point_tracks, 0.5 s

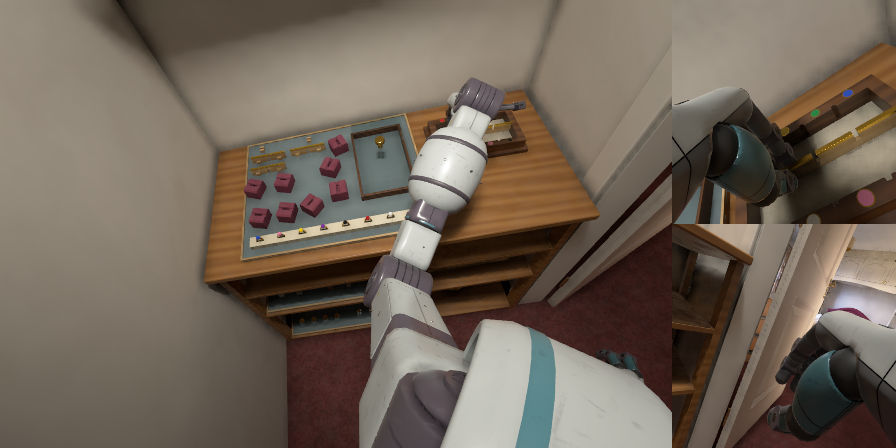R 629 343 828, 32 -4 95, 47 -86 -20, 30, tips 21 33 154, 30 83 155, 6 83 154. L 357 -269 1002, 17 46 87, 10 87 -48, 0, tips 22 -46 153, 32 -65 155, 5 -66 154. Base. Camera 1604, -18 -52 -83
0: (621.1, 391.6, 0.714)
1: (591.5, 374.3, 0.833)
2: (604.4, 358.1, 0.823)
3: (0.021, 0.033, 0.154)
4: (0.030, 0.083, 0.155)
5: (0.006, 0.083, 0.154)
10: (464.9, 98.0, 0.897)
11: (459.2, 132.7, 0.997)
12: (457.4, 127.5, 1.007)
13: (0.022, -0.046, 0.153)
14: (0.032, -0.065, 0.155)
15: (0.005, -0.066, 0.154)
base: (0.000, 0.000, 0.000)

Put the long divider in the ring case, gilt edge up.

0: (621.1, 391.6, 0.714)
1: (591.5, 374.2, 0.833)
2: (604.4, 358.0, 0.823)
10: (464.5, 100.3, 0.903)
11: (458.9, 134.5, 1.003)
12: (457.1, 129.3, 1.013)
13: (0.026, -0.069, 0.145)
14: (0.029, -0.049, 0.148)
15: (0.006, -0.058, 0.151)
